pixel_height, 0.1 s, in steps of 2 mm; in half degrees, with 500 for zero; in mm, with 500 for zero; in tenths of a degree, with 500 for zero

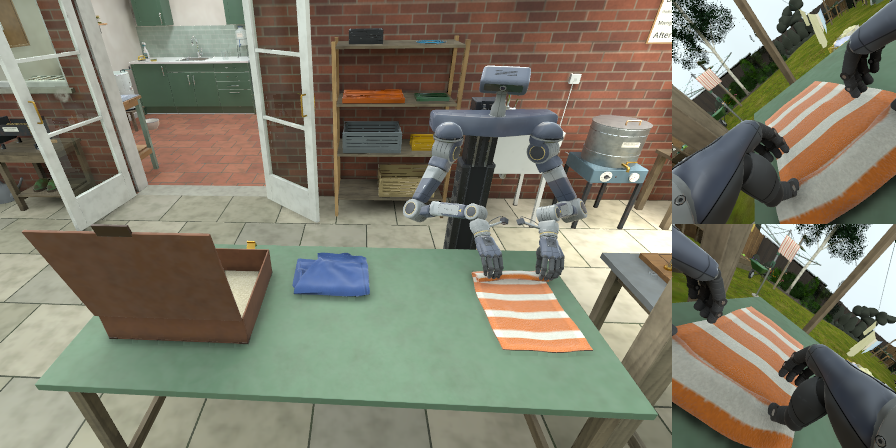R 578 884 1084, 9 96 -28, 6 -28 -96, 41, tips 16 18 124, 21 74 126, 4 74 126, -13 75 121, -28 77 109. L 752 886 1074, -12 96 -26, 18 28 94, 39, tips 15 -20 124, 21 -74 125, 4 -74 125, -13 -74 122, -27 -76 109. Base. Camera 1744, -1 52 85, 100 2 0

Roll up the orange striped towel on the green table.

R491268432498500500505t500497500i500504500m500504500r500504500l500504500 L538269432497500500506t500504500i500496500m500496500r500496500l500496500
